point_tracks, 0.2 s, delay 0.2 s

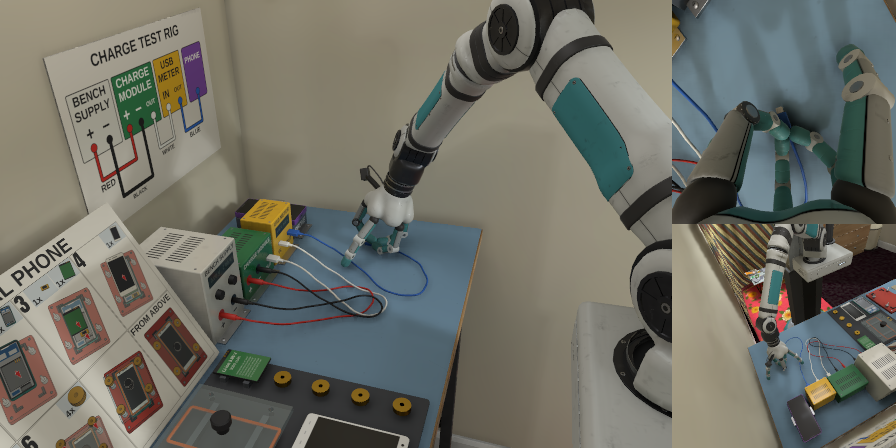R 78 45 1210, -28 76 58, 89 43 -14, 3, tips 0 -3 128, 89 -29 145, 9 10 131, -8 7 131, -90 -29 145. Base. Camera 647, -4 -87 -50
0: (390.8, 199.9, 1.141)
1: (366.9, 241.9, 1.212)
2: (376.4, 246.6, 1.209)
3: (0.000, -0.003, 0.128)
4: (0.089, -0.029, 0.145)
5: (0.009, 0.010, 0.131)
6: (-0.008, 0.007, 0.131)
7: (-0.090, -0.029, 0.145)
base: (0.000, 0.000, 0.000)

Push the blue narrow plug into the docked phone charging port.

0: (390.9, 196.1, 1.136)
1: (367.1, 238.8, 1.207)
2: (375.6, 242.9, 1.204)
3: (0.000, 0.000, 0.125)
4: (0.090, -0.029, 0.145)
5: (0.004, 0.006, 0.126)
6: (-0.002, 0.003, 0.126)
7: (-0.089, -0.029, 0.145)
